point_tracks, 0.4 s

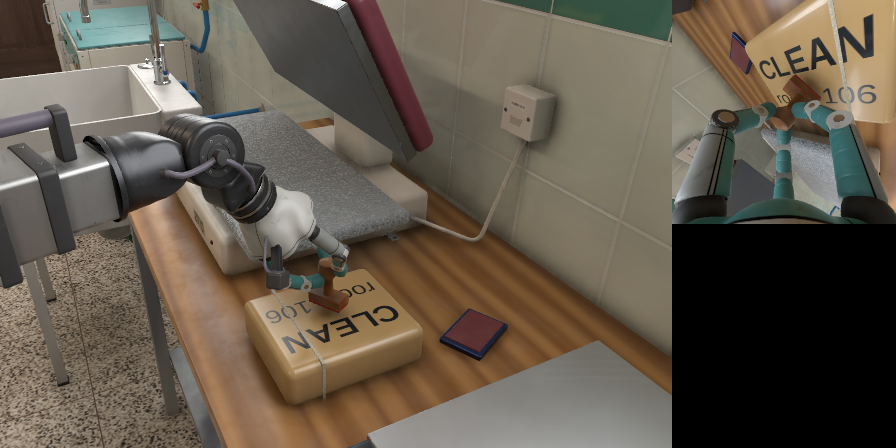R -13 56 783, 51 54 67, -79 -1 61, 22, tips 0 -19 147, 16 10 146, -17 10 146. Camera 573, 0 -87 -50
0: (270.9, 216.3, 0.702)
1: (337.8, 267.1, 0.770)
2: (312.4, 265.5, 0.796)
3: (0.000, -0.019, 0.147)
4: (0.016, 0.010, 0.146)
5: (-0.017, 0.010, 0.146)

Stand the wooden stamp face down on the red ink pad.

0: (301.0, 214.4, 0.706)
1: (360.4, 265.3, 0.778)
2: (343.9, 264.2, 0.794)
3: (0.000, -0.011, 0.144)
4: (0.007, 0.004, 0.142)
5: (-0.008, 0.004, 0.142)
